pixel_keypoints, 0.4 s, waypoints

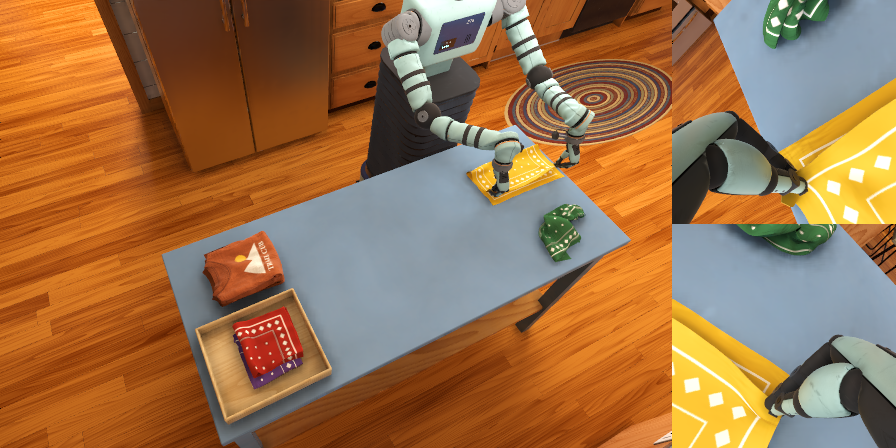R 560 -122 1585, -12 23 97, 21 96 -21, 0, tips 9 40 104, 15 40 105, 3 44 108. L 826 -221 1663, -25 29 92, -57 -82 10, 0, tips 14 -35 106, 14 -42 105, 6 -40 107. Base. Camera 2098, 3 -57 -82

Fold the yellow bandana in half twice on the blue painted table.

R673437499656448500658456500t506515494i501490496m501489495 L746394499719411498722417499t500480493i502512495m498507496 B500500500
